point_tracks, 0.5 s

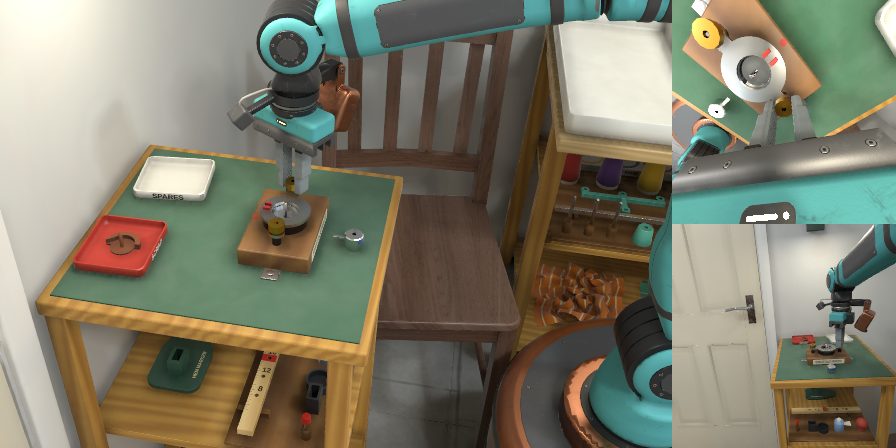R -62 -63 1092, -4 79 61, -77 -41 48, 20. Camera 1523, 3 -79 -61
0: (292.5, 106.0, 1.019)
1: (302.8, 184.9, 1.082)
2: (282.0, 174.3, 1.102)

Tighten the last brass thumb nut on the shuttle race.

0: (292.2, 106.2, 1.019)
1: (292.7, 183.6, 1.084)
2: (292.1, 175.7, 1.100)
